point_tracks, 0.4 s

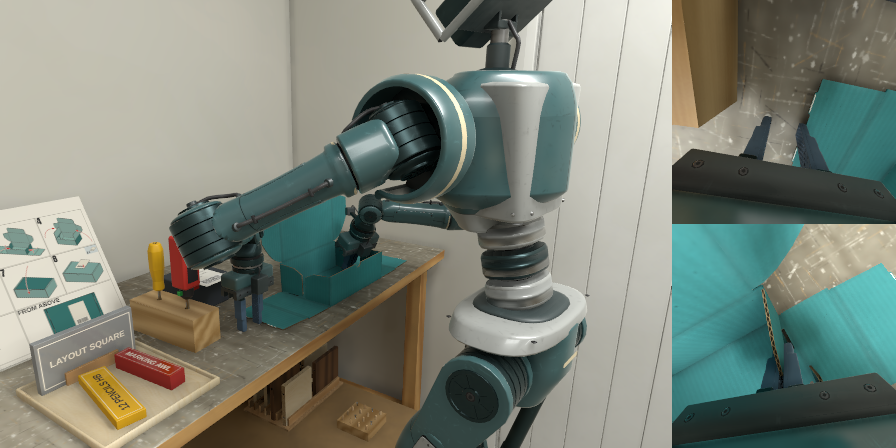R 33 119 1408, -27 75 60, 79 -18 58, 2. L -187 211 1076, -1 96 26, 58 -21 79, 36. Base. Camera 507, 0 -96 -27
0: (359.2, 233.4, 1.336)
1: (343.5, 265.7, 1.401)
2: (349.6, 263.9, 1.414)
10: (246.5, 268.3, 1.044)
11: (257.6, 315.8, 1.097)
12: (239.3, 325.1, 1.054)
base: (0.000, 0.000, 0.000)

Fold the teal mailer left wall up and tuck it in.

0: (359.5, 235.5, 1.338)
1: (343.8, 267.5, 1.404)
2: (349.3, 265.9, 1.415)
10: (248.5, 256.4, 1.044)
11: (259.9, 304.3, 1.098)
12: (241.4, 313.4, 1.054)
